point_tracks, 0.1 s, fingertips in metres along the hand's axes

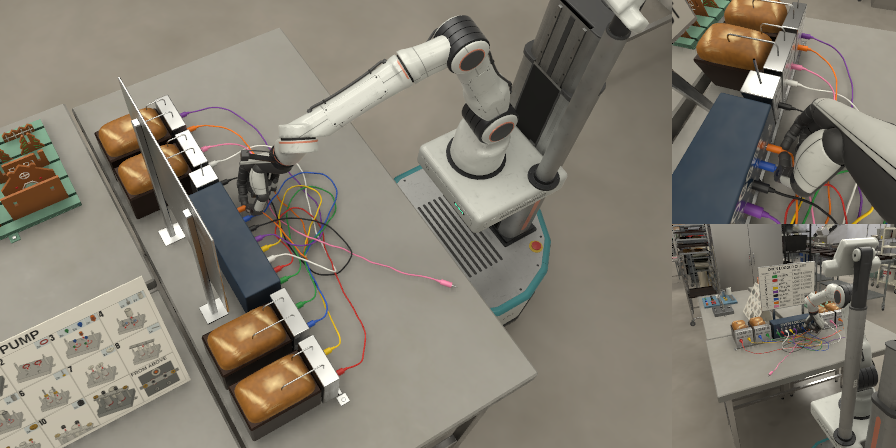R -223 -34 1799, -24 87 43, -43 -50 75, 0, tips 22 53 154, 26 77 157, 9 62 97, -14 58 86, -30 57 78. Base. Camera 1583, 4 -51 -86
0: (255.6, 166.1, 1.747)
1: (247.6, 211.2, 1.791)
2: (244.9, 207.4, 1.806)
3 thumb: (0.022, 0.053, 0.154)
4 index: (0.026, 0.077, 0.157)
5 middle: (0.009, 0.062, 0.097)
6 ring: (-0.014, 0.058, 0.086)
7 little: (-0.030, 0.057, 0.078)
base: (0.000, 0.000, 0.000)

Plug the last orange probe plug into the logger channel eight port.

0: (252.6, 167.6, 1.741)
1: (244.7, 212.9, 1.785)
2: (241.9, 209.0, 1.800)
3 thumb: (0.026, 0.061, 0.151)
4 index: (0.028, 0.069, 0.153)
5 middle: (0.009, 0.062, 0.096)
